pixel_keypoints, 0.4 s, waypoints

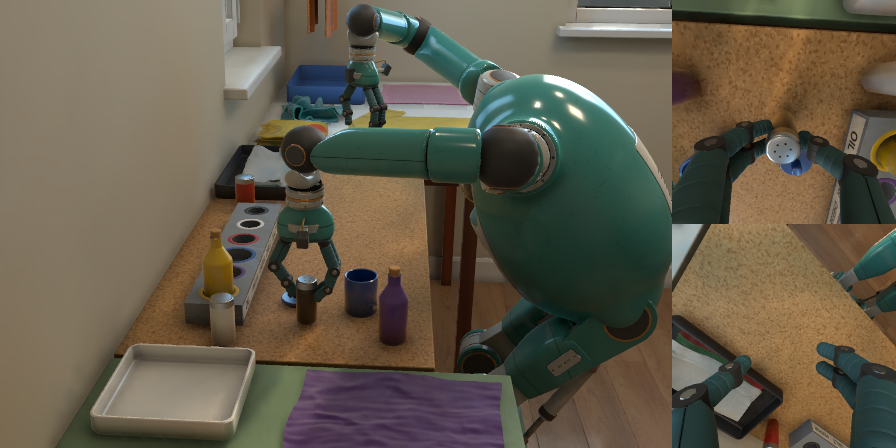R 59 -236 1957, 0 93 37, 65 29 -71, 71, tips 0 -45 146, 12 43 147, -12 43 147. L -48 105 1357, 0 93 37, -100 -3 7, 25, tips 0 22 145, 12 -21 146, -12 -20 146. Base. Camera 663, 0 -93 -37

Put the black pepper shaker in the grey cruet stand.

R525272500510341501538354498t500500500i500500500m500500500 L469450503461553502479554503t500483494i500515495m500515495 B500500500
